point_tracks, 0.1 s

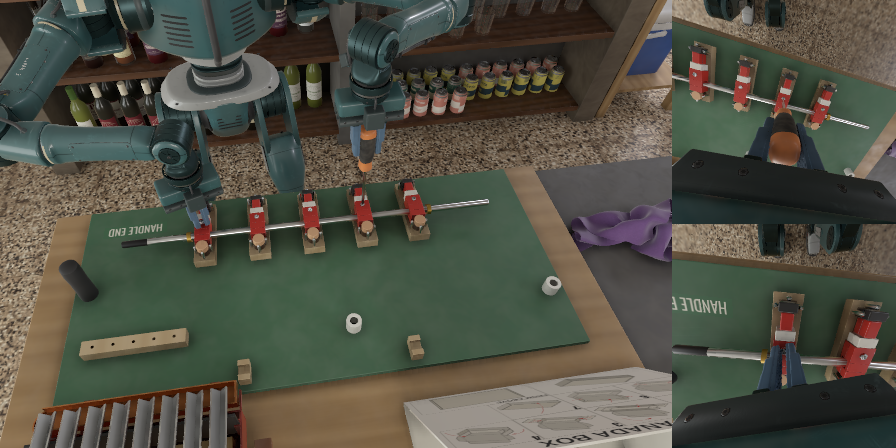R -271 -8 977, 0 61 79, 89 -36 28, 8. L 56 -141 891, 0 62 79, 98 -15 12, 29. Base. Camera 1655, 0 -62 -79
0: (185.1, 177.8, 0.882)
1: (193.1, 221.3, 0.973)
2: (206.5, 216.4, 0.980)
10: (369.1, 91.5, 0.797)
11: (378.5, 144.0, 0.894)
12: (352.5, 147.6, 0.888)
base: (0.000, 0.000, 0.000)

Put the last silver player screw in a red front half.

0: (184.6, 178.1, 0.883)
1: (194.5, 219.0, 0.978)
2: (204.3, 219.5, 0.977)
10: (366.7, 83.6, 0.783)
11: (368.2, 138.1, 0.880)
12: (358.3, 141.1, 0.875)
